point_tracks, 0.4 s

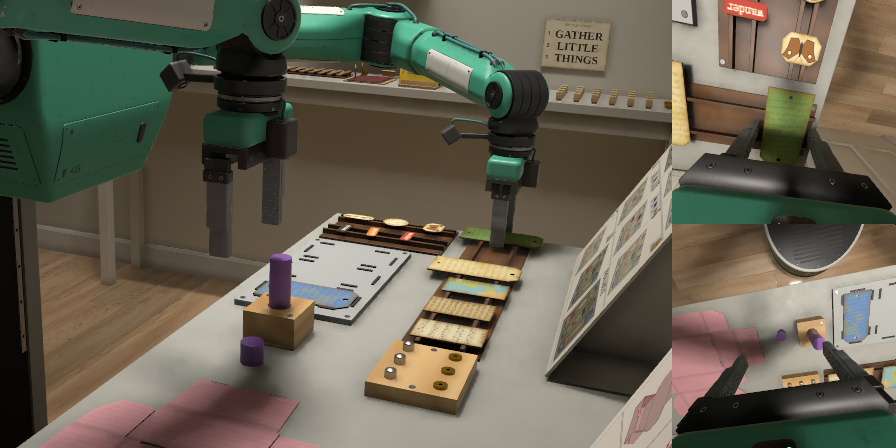R -89 4 858, -5 96 29, 33 -26 91, 110. L 252 12 1298, -5 96 29, 34 -25 91, 71. Base. Camera 393, 5 -96 -29
0: (249.1, 107.8, 0.823)
1: (217.4, 244.6, 0.799)
2: (272.6, 210.7, 0.917)
10: (509.0, 153.3, 1.263)
11: (505.5, 223.0, 1.339)
12: (495.7, 238.6, 1.257)
base: (0.000, 0.000, 0.000)

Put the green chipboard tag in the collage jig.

0: (249.1, 107.8, 0.823)
1: (217.2, 244.7, 0.799)
2: (272.6, 210.8, 0.917)
10: (508.9, 152.8, 1.263)
11: (504.3, 224.2, 1.329)
12: (496.7, 236.4, 1.265)
